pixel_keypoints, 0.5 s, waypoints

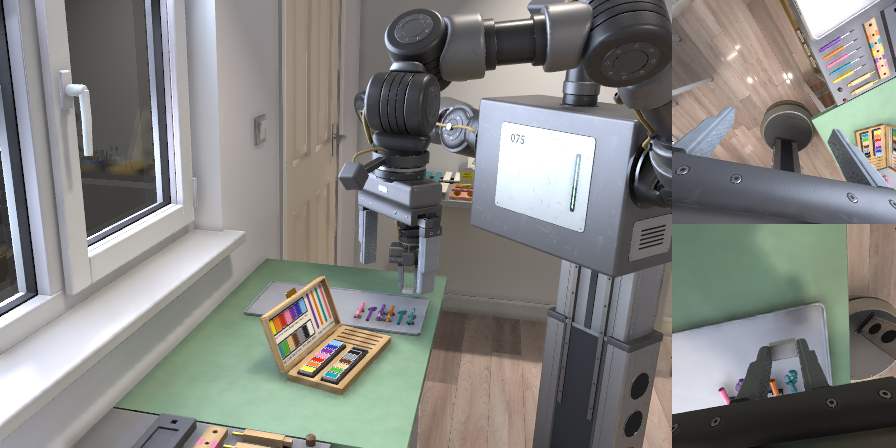R 203 175 1860, -2 96 29, 97 8 -21, 30. L 76 56 849, -2 96 29, -53 -25 81, 110. Base. Camera 756, 2 -96 -29

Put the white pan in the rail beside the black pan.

R549554401540619404556623402 L562427499529542499590590499 B500500500
